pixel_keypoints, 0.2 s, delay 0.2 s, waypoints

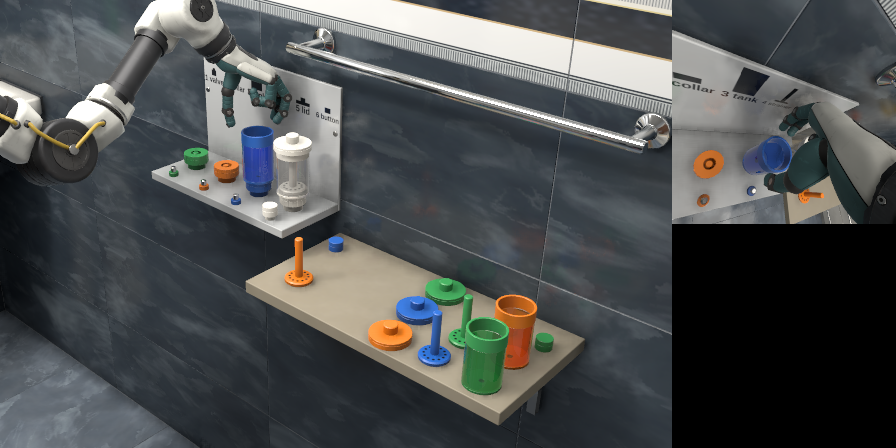R -143 -186 1558, -1 89 46, 94 -14 30, 65, tips 15 6 124, 24 86 125, 6 86 125, -10 40 65, -21 39 59. Base. Camera 760, 2 -89 -46

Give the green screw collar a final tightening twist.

R376228523361332520400322525t500506500i500495500m500494500r500500502l500500500 B500500500
